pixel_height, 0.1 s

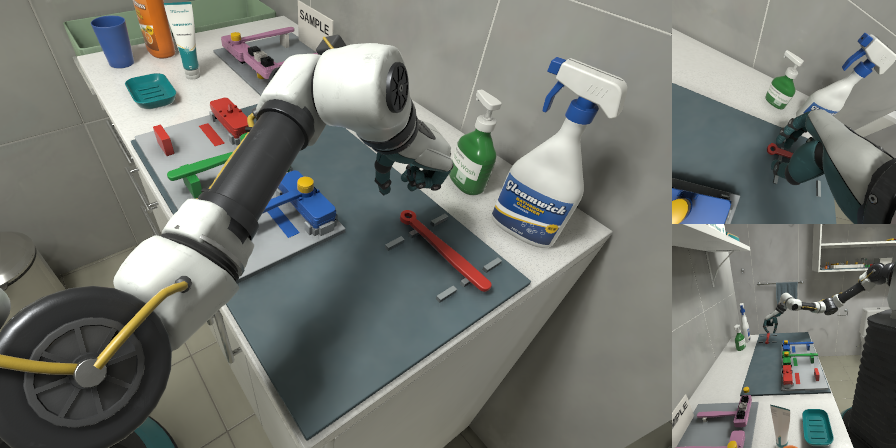R 104 379 457, -8 98 16, 89 0 45, 26, tips 15 27 125, 24 67 125, 6 68 125, -10 40 66, -22 39 60. Base. Camera 485, 3 71 70, 100 -4 0

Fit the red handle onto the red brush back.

R432210085505491503501t500500500i500500500m500500500r500500500l501500499 B500500500
